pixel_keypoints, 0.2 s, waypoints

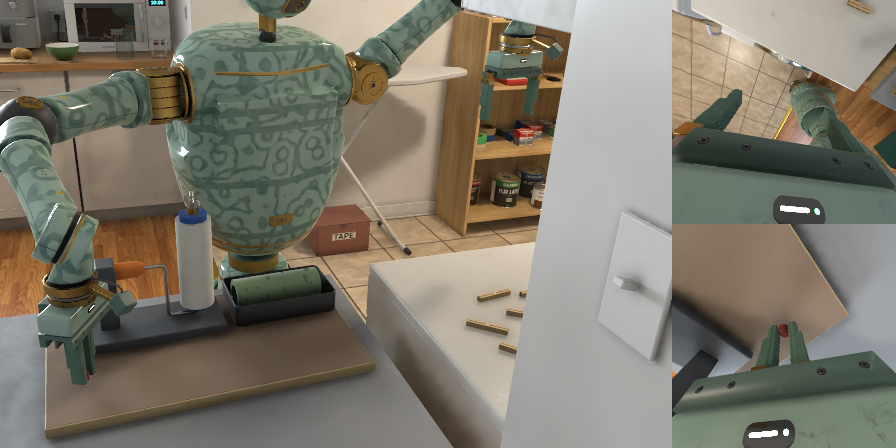R -361 210 956, -4 92 40, -14 39 -91, 14. L 351 -232 1375, -4 91 40, -86 18 -48, 110. Base. Camera 635, 4 -91 -40

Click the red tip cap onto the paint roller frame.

R244567495256673489248685502 L677242500 B500500500
